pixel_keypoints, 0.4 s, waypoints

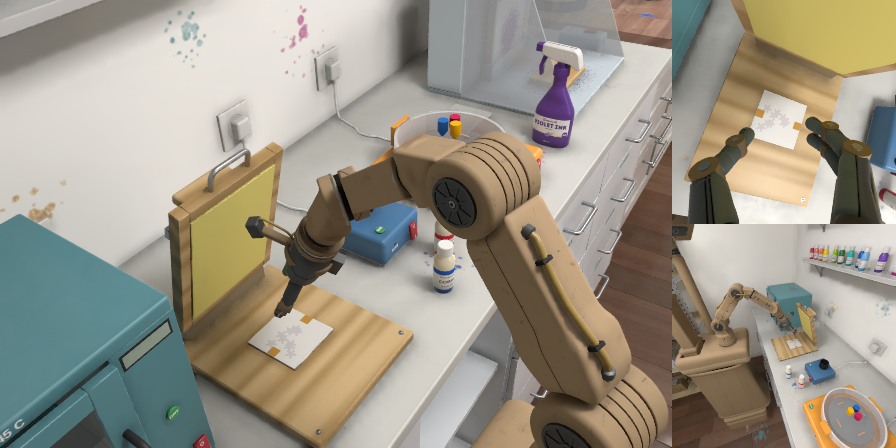R -67 90 885, -33 53 78, 24 -75 61, 52, tips 0 -38 122, 10 28 123, -10 30 123. Camera 744, -6 -79 -61

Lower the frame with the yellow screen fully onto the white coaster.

R486484454451572468452529447t500517500i500488500m500488500
